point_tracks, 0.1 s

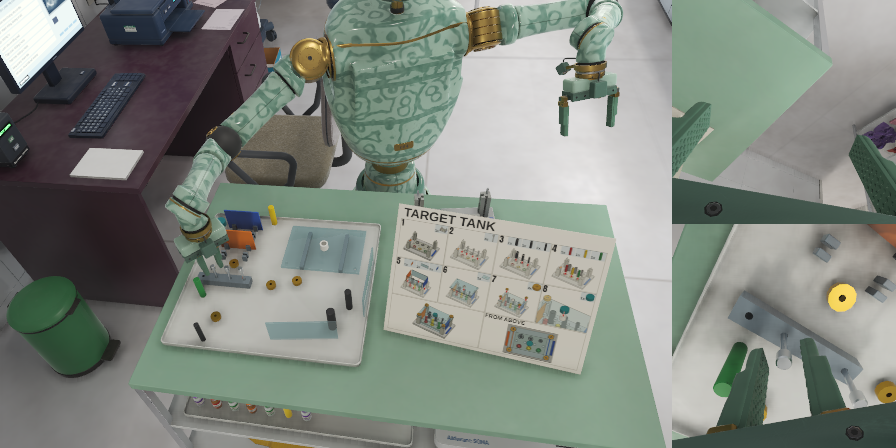R -303 103 1292, 9 69 71, 80 -48 36, 27. L 614 -239 1287, 15 90 41, 97 -21 9, 110. Base. Camera 1056, -8 -68 -73
0: (197.8, 231.7, 1.206)
1: (203.0, 269.9, 1.283)
2: (219.9, 260.3, 1.300)
10: (588.7, 75.4, 1.238)
11: (611.2, 120.2, 1.293)
12: (561.6, 130.3, 1.281)
base: (0.000, 0.000, 0.000)

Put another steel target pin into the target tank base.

0: (197.4, 231.8, 1.207)
1: (207.4, 267.2, 1.289)
2: (214.6, 263.1, 1.296)
